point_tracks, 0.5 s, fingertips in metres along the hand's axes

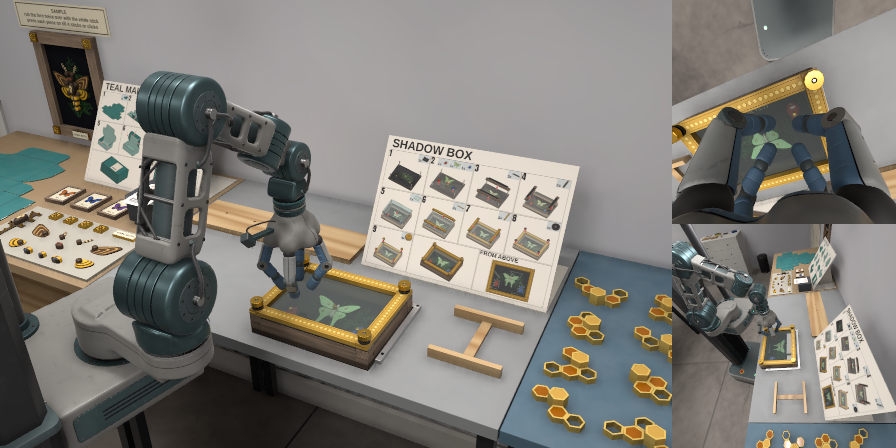R -77 113 1338, 5 87 48, 9 -49 87, 37, tips 0 -28 156, 28 0 156, 0 28 156, -28 0 156. Base. Camera 846, -4 -87 -48
0: (290.7, 227.5, 1.280)
1: (293.6, 289.5, 1.313)
2: (297.8, 273.1, 1.363)
3 thumb: (0.000, -0.028, 0.156)
4 index: (0.028, 0.000, 0.156)
5 middle: (0.000, 0.028, 0.156)
6 ring: (-0.028, 0.000, 0.156)
base: (0.000, 0.000, 0.000)

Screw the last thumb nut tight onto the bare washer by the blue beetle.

0: (249.7, 240.0, 1.277)
1: (247.5, 301.1, 1.313)
2: (264.2, 285.7, 1.357)
3 thumb: (0.000, -0.028, 0.158)
4 index: (0.029, 0.000, 0.158)
5 middle: (0.000, 0.028, 0.158)
6 ring: (-0.028, 0.000, 0.158)
